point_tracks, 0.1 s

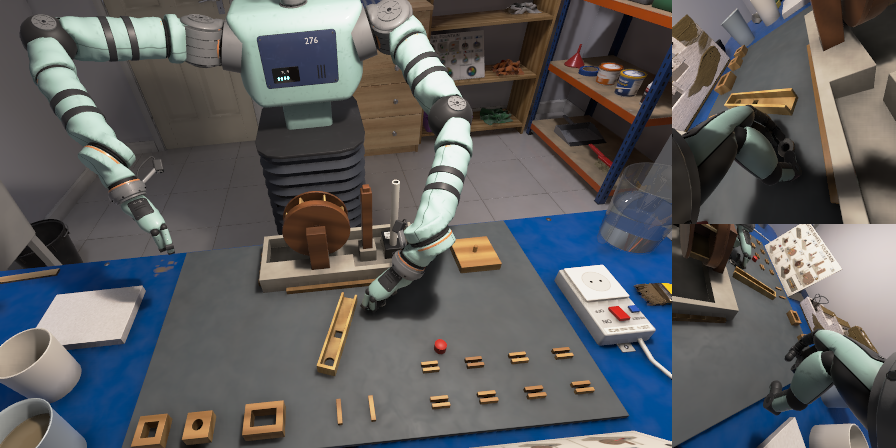R -345 47 745, 8 75 66, 63 48 -62, 21, tips 13 16 91, 14 62 91, 5 37 62. L 94 167 776, 6 61 79, 81 -49 31, 9, tips 14 -24 91, 14 -55 92, 5 -37 63. Base. Camera 650, -7 -75 -66
0: (141.4, 199.8, 0.666)
1: (163.1, 241.1, 0.758)
2: (169.9, 251.4, 0.732)
3: (0.013, 0.016, 0.091)
4: (0.014, 0.062, 0.091)
5: (0.005, 0.037, 0.062)
10: (381.2, 273.4, 0.681)
11: (384.3, 297.5, 0.781)
12: (373.6, 305.2, 0.772)
13: (0.014, -0.024, 0.091)
14: (0.014, -0.055, 0.092)
15: (0.005, -0.037, 0.063)
base: (0.000, 0.000, 0.000)

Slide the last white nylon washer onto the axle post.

0: (141.7, 199.7, 0.666)
1: (163.2, 241.0, 0.758)
2: (170.0, 251.4, 0.732)
10: (381.5, 274.0, 0.683)
11: (384.4, 298.0, 0.782)
12: (374.4, 305.3, 0.774)
13: (0.014, -0.024, 0.090)
14: (0.014, -0.054, 0.090)
15: (0.005, -0.037, 0.060)
